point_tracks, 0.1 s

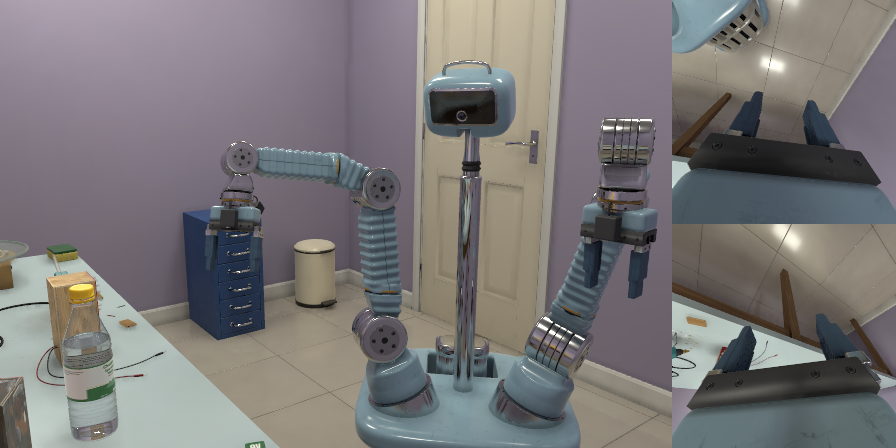R -215 88 1227, -5 100 -8, 98 3 -20, 85. L 434 94 925, 1 98 21, 65 15 -74, 58. Camera 463, -1 -98 -21
0: (235.2, 207.8, 1.237)
1: (207.9, 264.0, 1.238)
2: (255.6, 266.3, 1.217)
10: (618.8, 207.9, 0.900)
11: (637.6, 289.0, 0.896)
12: (587.7, 277.7, 0.954)

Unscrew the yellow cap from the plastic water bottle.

0: (225.1, 218.3, 1.204)
1: (191.2, 274.2, 1.181)
2: (240.6, 277.5, 1.159)
10: (619.0, 207.9, 0.900)
11: (632.4, 290.5, 0.889)
12: (593.5, 276.3, 0.961)
